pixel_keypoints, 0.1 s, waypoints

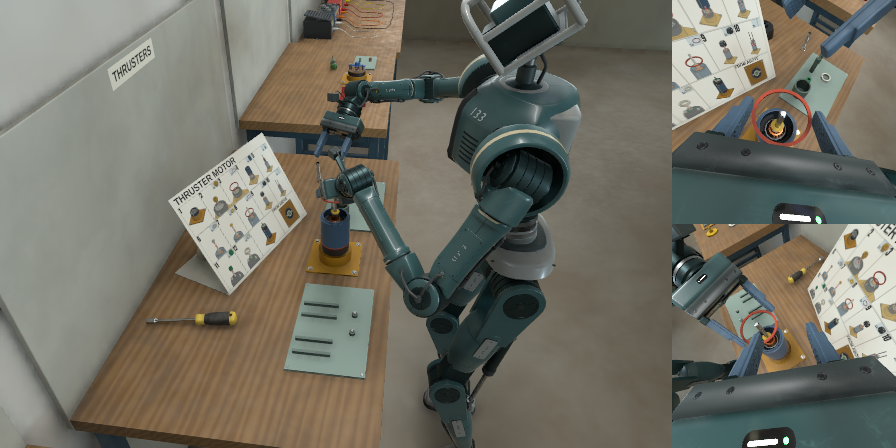R -20 -188 1409, -40 90 -20, -87 -30 39, 60. L -1 -88 1371, -23 6 97, 96 -17 24, 82. Base. Camera 990, 0 -80 -60

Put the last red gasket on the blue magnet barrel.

R509341500504402500479391500 L512456515515458514482469511 B500500500
